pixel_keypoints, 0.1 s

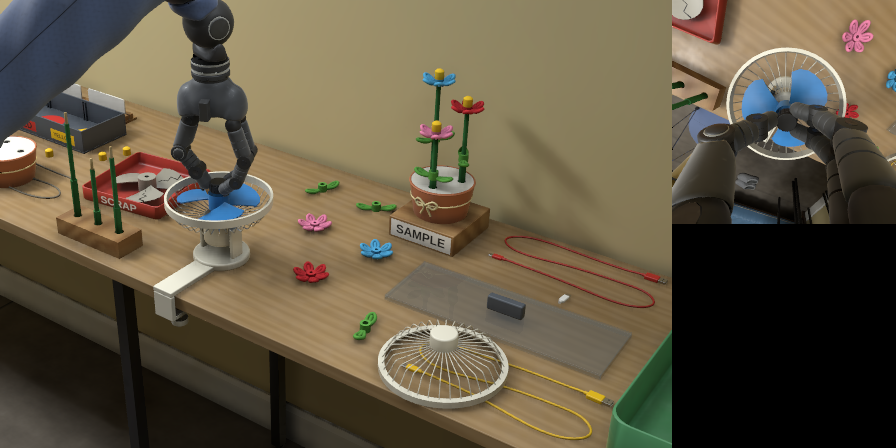R -195 -73 1680, -1 88 48, 99 9 -14, 13, tips 0 -18 175, 15 17 177, -15 19 177. Base. Camera 903, 1 -87 -49

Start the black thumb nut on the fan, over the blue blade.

R378331501376431503385435499t500532483i500475489m500472487 B500500500
